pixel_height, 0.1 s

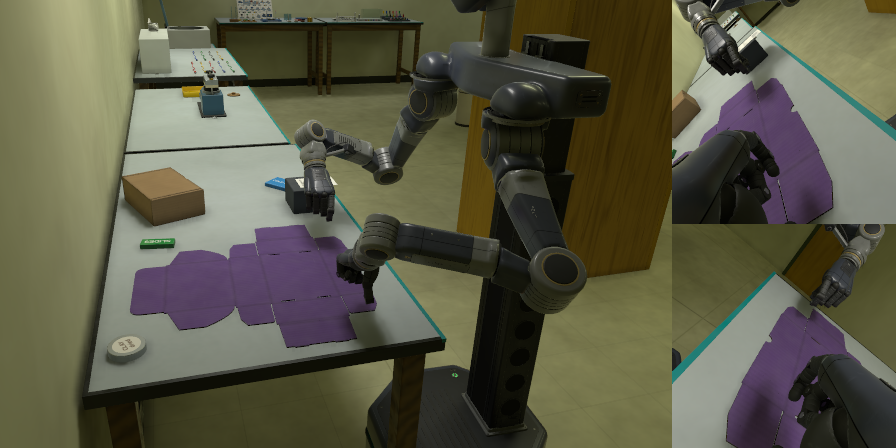R -14 616 1388, 3 99 -10, 24 -10 -97, 28, tips 16 17 107, 16 77 107, 6 44 74, -10 40 66, -21 39 59. L 70 631 1047, -3 99 10, 24 10 -97, 28, tips 16 -17 107, 16 -77 107, 6 -43 75, -10 -40 66, -21 -39 59. Base. Camera 677, 1 41 91, 100 -2 0

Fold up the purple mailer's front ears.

R325220057500500500500t500500500i500500500m500500500r500500501l500500500 L361293042500500500501t500500500i500500500m500499500r500500500l500500501 B500500500
